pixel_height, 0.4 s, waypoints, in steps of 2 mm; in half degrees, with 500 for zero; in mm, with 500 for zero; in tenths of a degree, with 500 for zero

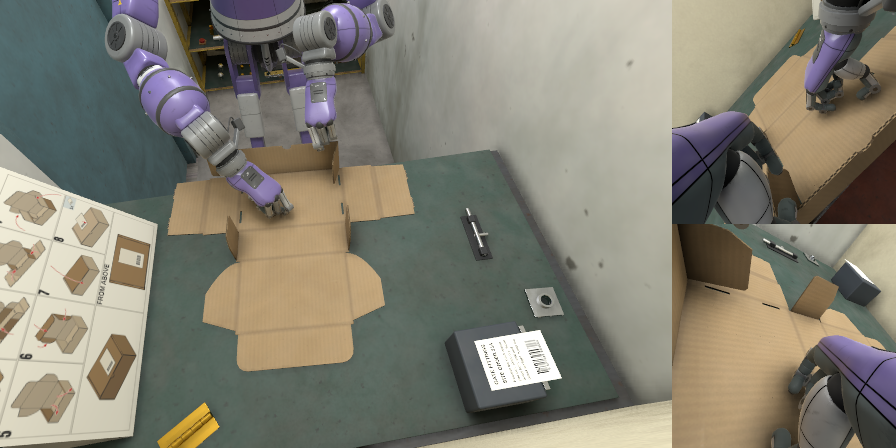R -170 696 478, -1 100 0, 86 1 -51, 24, tips 15 20 105, 17 73 106, 6 44 72, -10 41 64. L -45 604 596, 14 99 -5, 5 4 100, 16, tips 17 -24 106, 18 -67 107, 6 -44 71, -10 -41 62. Base. Camera 1557, -2 85 53, 100 3 0

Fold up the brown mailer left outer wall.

R271210424502500502503t501499501i499502502m500500499r500500500 L323141478501500500511t499506500i499492500m500500503r500500503 B500500500
